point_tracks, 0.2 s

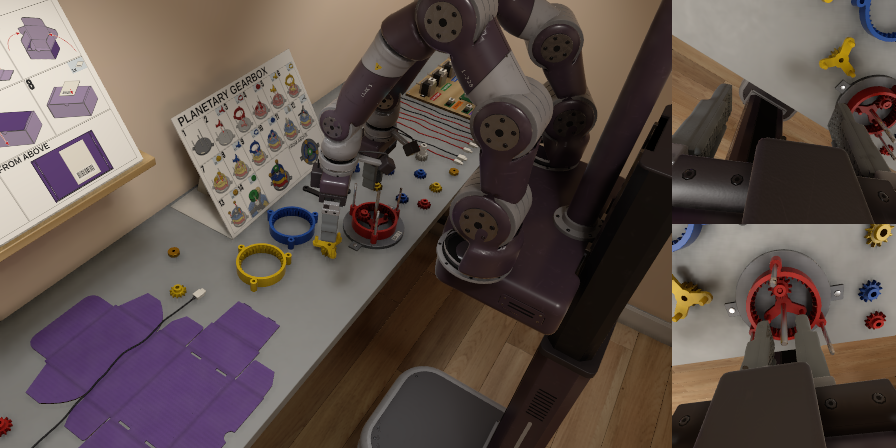R 83 -101 1330, -7 74 67, 53 -54 65, 23. L -6 -13 1129, -8 73 68, 15 -66 73, 94. Base. Camera 948, 7 -74 -67
0: (377.8, 134.1, 1.249)
1: (366.8, 183.2, 1.316)
2: (376.2, 173.9, 1.344)
10: (336.8, 166.7, 1.047)
11: (336.1, 197.8, 1.170)
12: (327.2, 236.4, 1.087)
base: (0.000, 0.000, 0.000)

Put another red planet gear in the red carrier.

0: (396.3, 124.8, 1.259)
1: (381.0, 177.5, 1.316)
2: (397.3, 161.5, 1.364)
10: (336.7, 166.7, 1.047)
11: (336.0, 197.8, 1.170)
12: (327.1, 236.4, 1.087)
